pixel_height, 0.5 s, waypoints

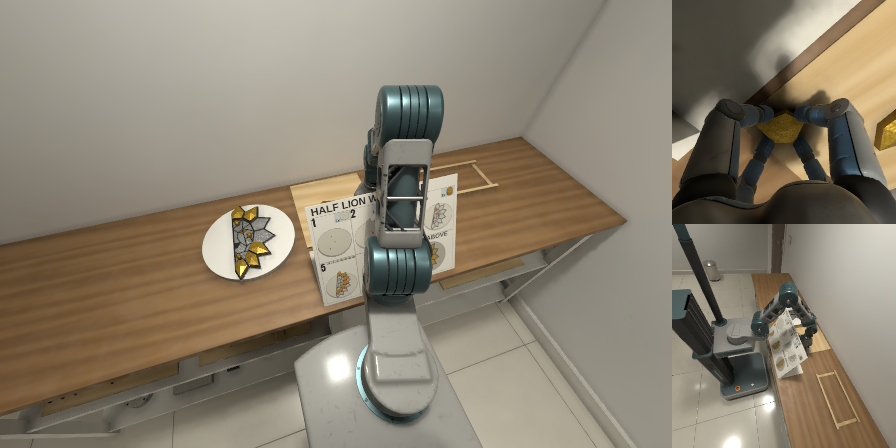R 112 716 584, 0 100 0, -39 0 92, 45, tips 0 -32 157, 32 0 157, 0 32 157, -32 0 157. Base. Camera 741, 0 79 62, 100 0 0

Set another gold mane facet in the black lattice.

R353210066500482500485t500503499i497500499m500494498r504500499 B500500500
